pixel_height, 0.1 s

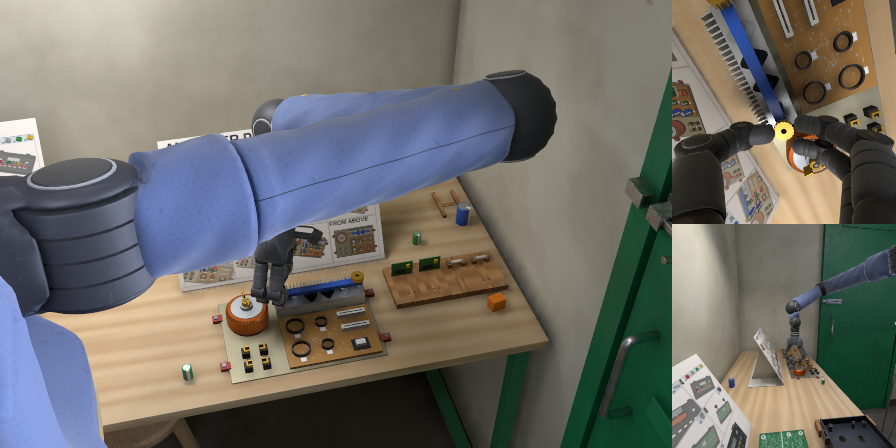R -114 1119 1117, 0 100 0, -24 0 -97, 21, tips 0 -22 159, 15 21 160, -15 21 160. Base. Camera 1180, 0 65 76, 100 1 0

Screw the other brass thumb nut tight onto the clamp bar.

R278287061500451500500t500499500i500501500m500500500 B500500500
